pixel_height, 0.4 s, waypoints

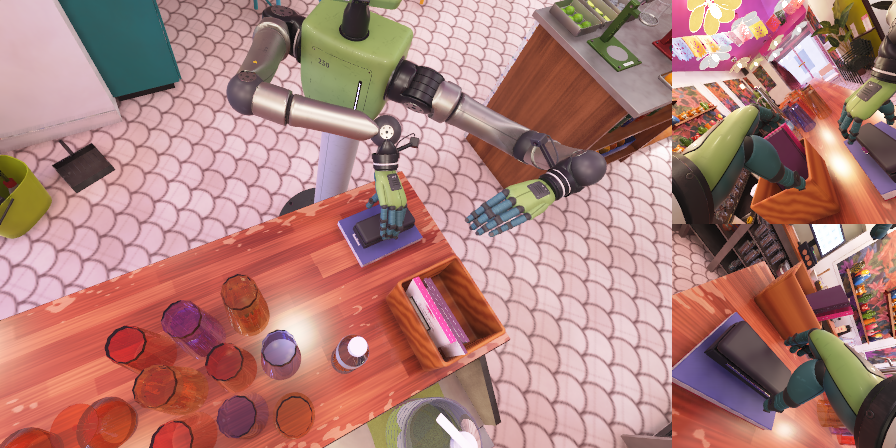R 206 839 439, -23 93 -28, 49 -14 -86, 93, tips 15 -5 124, 21 105 124, 4 99 125, -13 100 122, -28 99 105. L 388 676 364, -51 82 -26, 73 57 37, 94, tips 15 8 124, 21 -101 125, 4 -101 125, -12 -102 122, -28 -101 104. Camera 923, 10 89 44, 99 -11 0

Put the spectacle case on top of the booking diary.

R383191164500501500498t500500500i500494501m500500500r500500500l500500500 L482219246500500500501t500500500i500500500m500500501r500500500l500500500
